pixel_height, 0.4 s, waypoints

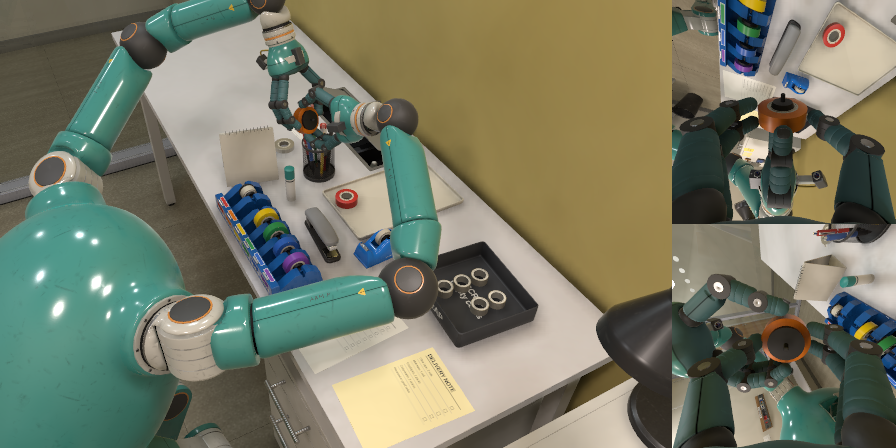R -54 687 1055, -67 40 62, 28 92 -29, 46, tips 0 -31 145, 12 32 146, -12 33 146. L -62 683 1063, 29 91 -30, 67 3 74, 54, tips 0 35 145, 12 -37 146, -12 -36 146. Base. Camera 985, 0 68 74, 100 0 0

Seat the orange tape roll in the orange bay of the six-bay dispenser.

R308118298500500500485t500522493i500483496m500484496 L305114301500500500510t500507501i500497500m500496500 B500500500
